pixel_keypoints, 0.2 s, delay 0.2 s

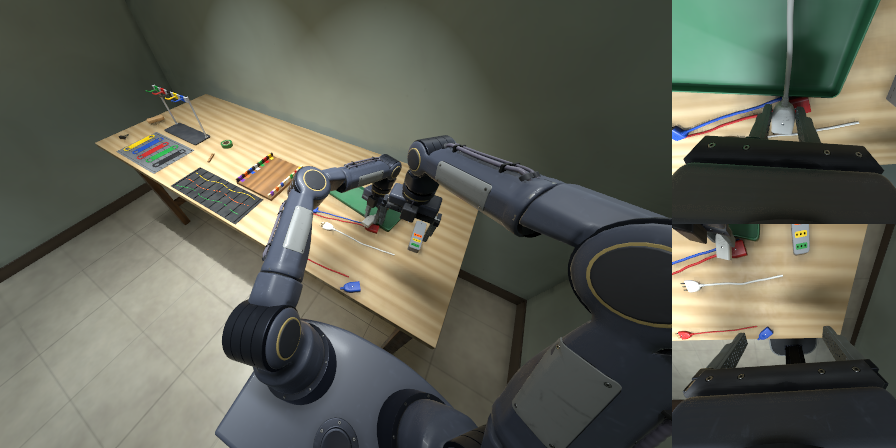R 181 10 599, 0 62 79, 88 37 -29, 110. L 142 -26 894, -14 73 67, 71 54 -45, 34. Camera 739, 0 -61 -79

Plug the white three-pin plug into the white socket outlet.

R566453540543493518568504556 L541428430537472444532469426
